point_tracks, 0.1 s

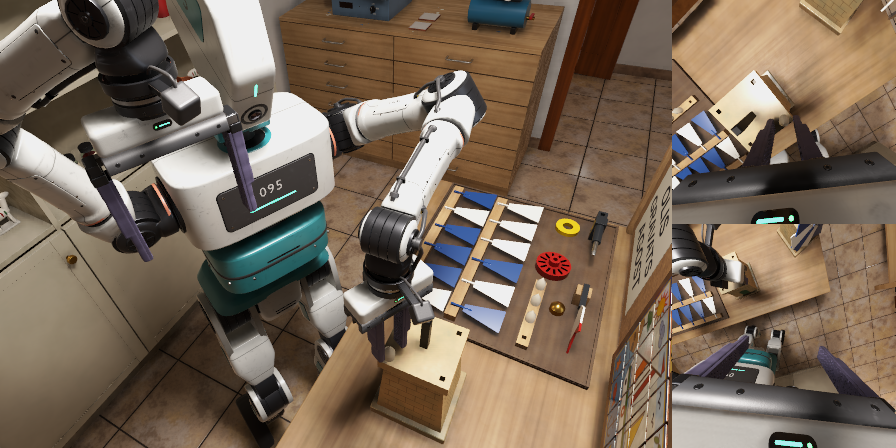R -172 -1 558, 8 72 69, -82 44 -36, 128. L 89 202 745, 9 73 68, -84 42 -34, 34. Base. Camera 888, -8 -72 -69
0: (164.5, 140.5, 0.475)
1: (250.2, 197.4, 0.585)
2: (138.7, 249.3, 0.531)
10: (388.0, 300.4, 0.663)
11: (375.0, 353.1, 0.735)
12: (401.2, 336.3, 0.754)
base: (0.000, 0.000, 0.000)

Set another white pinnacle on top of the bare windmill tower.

0: (164.6, 140.5, 0.475)
1: (250.3, 197.4, 0.585)
2: (138.9, 249.3, 0.531)
10: (388.4, 288.7, 0.650)
11: (375.2, 343.4, 0.722)
12: (401.9, 326.6, 0.741)
